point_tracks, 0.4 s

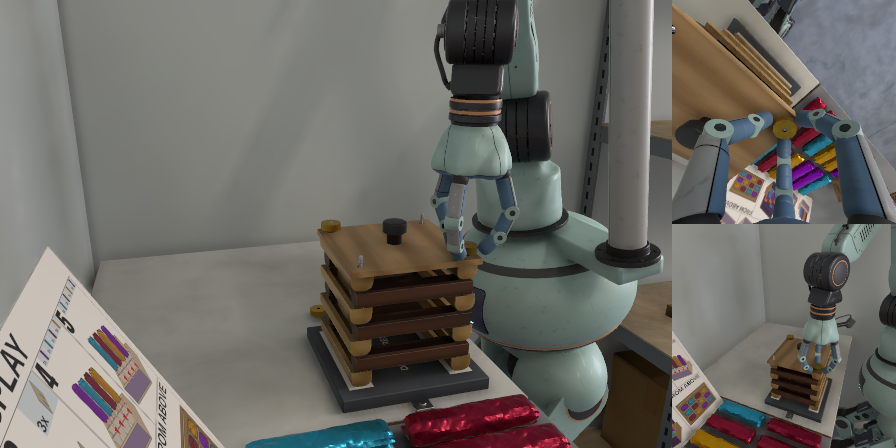R 162 24 734, 0 95 31, 50 26 -83, 31, tips 0 -23 146, 21 12 147, -20 12 147. Base. Camera 444, 0 -95 -31
0: (471.4, 146.4, 0.697)
1: (451.1, 236.1, 0.755)
2: (479.0, 248.0, 0.713)
3: (0.000, -0.023, 0.146)
4: (0.021, 0.012, 0.147)
5: (-0.020, 0.012, 0.147)
base: (0.000, 0.000, 0.000)

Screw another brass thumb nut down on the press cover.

0: (471.3, 146.3, 0.697)
1: (443.6, 240.8, 0.737)
2: (486.1, 242.7, 0.730)
3: (0.000, -0.024, 0.146)
5: (-0.021, 0.012, 0.147)
